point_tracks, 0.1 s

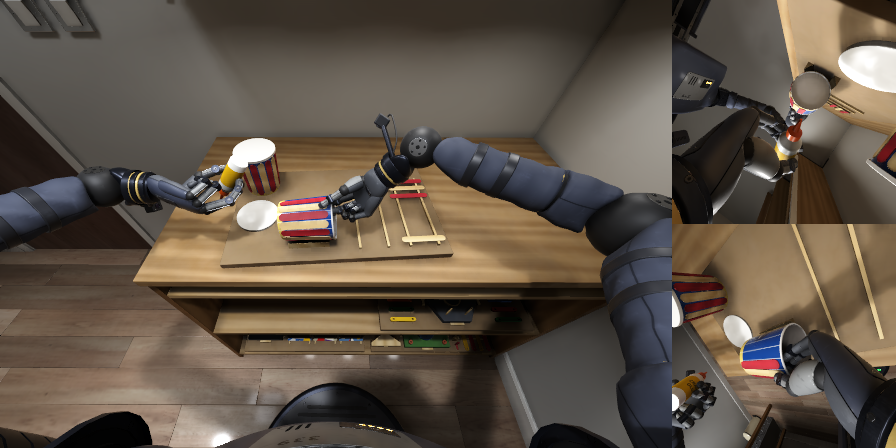R -23 -39 536, -92 38 -7, 7 35 93, 0, tips 16 39 124, 23 55 125, 7 53 125, -10 40 62, -21 40 56. L -216 -95 508, 77 -57 29, -63 -76 15, 29, tips 15 -23 125, 24 -67 125, 6 -69 126, -10 -43 55, -22 -42 50. Base. Head 1 50. Camera 521, 0 -64 -77
0: (374.5, 184.3, 0.545)
1: (323.9, 202.9, 0.527)
2: (324.9, 206.8, 0.546)
3: (0.016, 0.039, 0.124)
4: (0.023, 0.055, 0.125)
5: (0.007, 0.053, 0.125)
6: (-0.010, 0.040, 0.062)
7: (-0.021, 0.040, 0.056)
10: (174.8, 209.2, 0.474)
11: (223.7, 168.1, 0.512)
12: (237.2, 185.7, 0.504)
13: (0.015, -0.023, 0.125)
14: (0.024, -0.067, 0.125)
15: (0.006, -0.069, 0.126)
16: (-0.010, -0.043, 0.055)
17: (-0.022, -0.042, 0.050)
base: (0.000, 0.000, 0.000)
head: (0.022, 0.873)

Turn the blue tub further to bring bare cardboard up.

0: (376.1, 187.9, 0.531)
1: (324.2, 208.7, 0.523)
2: (325.3, 210.6, 0.543)
3: (0.017, 0.056, 0.118)
4: (0.022, 0.047, 0.123)
5: (0.006, 0.044, 0.121)
6: (-0.010, 0.040, 0.059)
7: (-0.021, 0.040, 0.054)
10: (174.8, 209.3, 0.474)
11: (225.7, 170.8, 0.511)
12: (235.1, 183.1, 0.506)
13: (0.016, -0.033, 0.123)
14: (0.023, -0.062, 0.124)
15: (0.006, -0.064, 0.125)
head: (0.020, 0.872)
